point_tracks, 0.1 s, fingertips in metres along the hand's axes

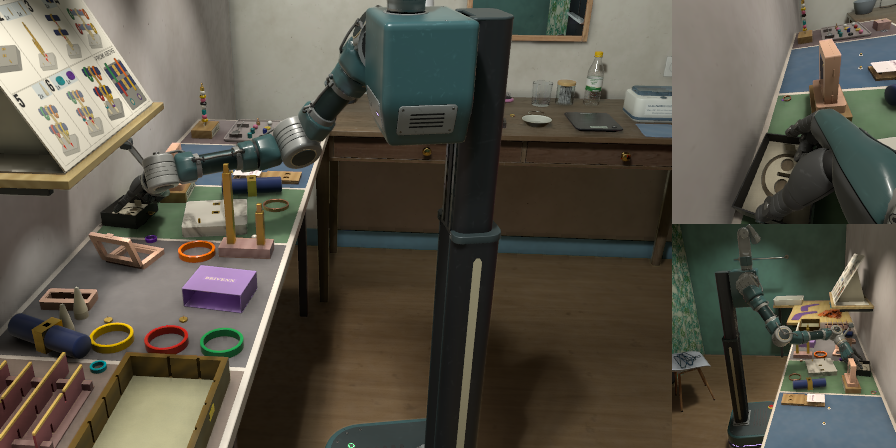R -510 -61 1683, -70 55 45, 24 -41 88, 67, tips 15 -10 124, 15 99 126, 6 44 74, -10 40 66, -22 39 60. Base. Camera 707, 0 -91 -42
0: (157.5, 169.9, 1.628)
1: (120.0, 205.0, 1.645)
2: (137.8, 191.6, 1.721)
3 thumb: (0.015, -0.010, 0.124)
4 index: (0.015, 0.099, 0.126)
5 middle: (0.006, 0.044, 0.074)
6 ring: (-0.010, 0.040, 0.066)
7 little: (-0.022, 0.039, 0.060)
base: (0.000, 0.000, 0.000)

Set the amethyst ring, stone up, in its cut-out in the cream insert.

0: (157.4, 167.8, 1.626)
1: (119.8, 203.0, 1.642)
2: (137.7, 189.6, 1.718)
4 index: (0.015, 0.104, 0.124)
